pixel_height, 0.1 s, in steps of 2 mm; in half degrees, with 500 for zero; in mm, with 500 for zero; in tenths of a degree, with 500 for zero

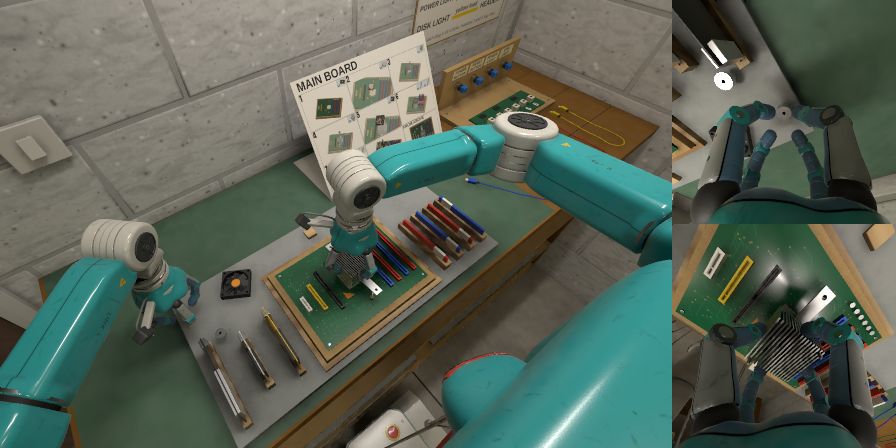R 23 557 344, 0 100 0, 80 0 59, 52, tips 0 -33 122, 33 0 122, 0 33 122, -33 0 122. L -299 590 259, 0 100 -1, -62 0 -79, 30, tips 0 21 123, 22 0 123, 0 -22 123, -22 0 123. Base. Camera 1521, -1 79 61, 100 2 0

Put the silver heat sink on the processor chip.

R351259482500502500485t500528486i460500478m500460478r540500478 L180309466t500500500i500500500m500500500r500500500 B500500500
